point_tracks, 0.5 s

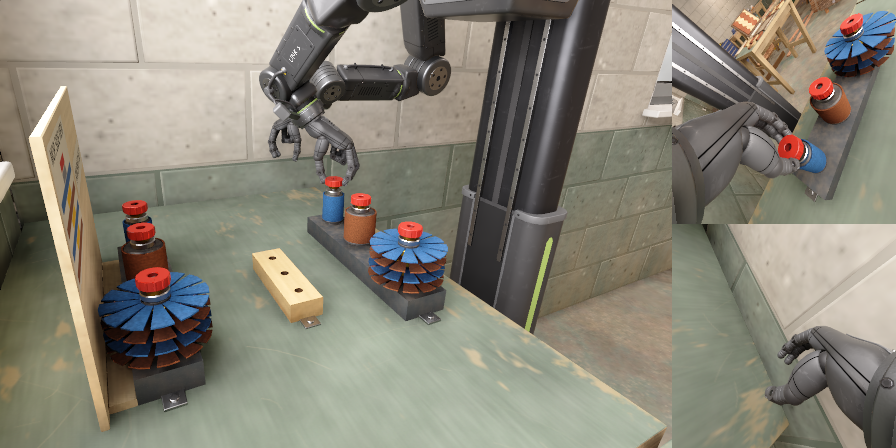R -123 -168 1019, -6 91 40, -87 -25 43, 41, tips 12 12 104, 20 66 105, 5 66 105, -8 34 56, -18 33 50. L -3 -87 807, -3 92 38, -100 -5 4, 26, tips 11 -19 105, 20 -59 105, 5 -57 105, -9 -36 47, -18 -35 43. Base. Camera 358, 4 -92 -39
0: (285.1, 102.8, 0.971)
1: (294.9, 156.0, 1.006)
2: (274.3, 151.6, 1.032)
3: (0.012, 0.012, 0.104)
4: (0.020, 0.066, 0.105)
5: (0.005, 0.066, 0.105)
6: (-0.008, 0.034, 0.056)
7: (-0.018, 0.033, 0.050)
10: (335.8, 113.8, 0.761)
11: (321.7, 177.1, 0.808)
12: (345.8, 178.2, 0.806)
13: (0.011, -0.019, 0.105)
14: (0.020, -0.059, 0.105)
15: (0.005, -0.057, 0.105)
16: (-0.009, -0.036, 0.047)
17: (-0.018, -0.035, 0.043)
base: (0.000, 0.000, 0.000)

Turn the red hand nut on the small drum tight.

0: (285.0, 102.8, 0.969)
1: (294.7, 156.0, 1.005)
2: (274.2, 151.6, 1.031)
5: (0.005, 0.065, 0.105)
7: (-0.018, 0.032, 0.050)
10: (336.4, 113.7, 0.759)
11: (326.1, 178.3, 0.799)
12: (341.7, 176.9, 0.812)
13: (0.011, -0.021, 0.104)
14: (0.020, -0.058, 0.105)
15: (0.005, -0.057, 0.104)
16: (-0.009, -0.035, 0.047)
